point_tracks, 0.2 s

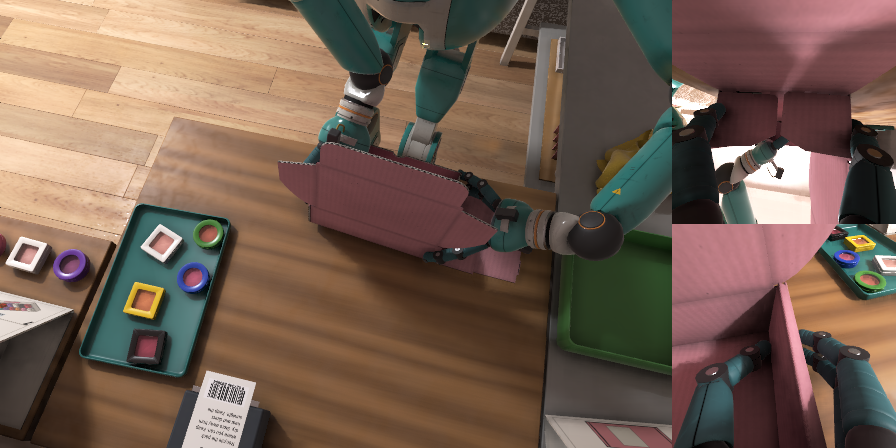R -23 -45 871, -35 90 28, -91 -40 15, 27, tips 0 -23 146, 12 21 147, -12 21 146. L 192 -9 846, -75 -11 66, -42 84 -33, 126, tips 0 77 144, 12 -72 147, -12 -85 140. Base. Camera 817, -1 -39 -92
0: (345.6, 134.1, 0.837)
1: (333.7, 202.9, 0.867)
2: (310.1, 192.8, 0.874)
3: (0.000, -0.023, 0.146)
4: (0.012, 0.021, 0.147)
5: (-0.012, 0.021, 0.146)
10: (514.1, 225.5, 0.767)
11: (430.8, 254.1, 0.822)
12: (459.7, 183.1, 0.870)
13: (0.000, 0.077, 0.144)
14: (0.012, -0.072, 0.147)
15: (-0.012, -0.085, 0.140)
base: (0.000, 0.000, 0.000)

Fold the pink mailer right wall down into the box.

0: (346.5, 135.8, 0.840)
1: (333.2, 203.9, 0.871)
2: (310.7, 193.7, 0.878)
3: (0.000, -0.021, 0.146)
5: (-0.012, 0.021, 0.147)
10: (512.8, 224.8, 0.769)
11: (429.7, 253.0, 0.823)
12: (458.7, 182.9, 0.872)
13: (0.000, 0.076, 0.145)
14: (0.012, -0.071, 0.147)
15: (-0.012, -0.084, 0.141)
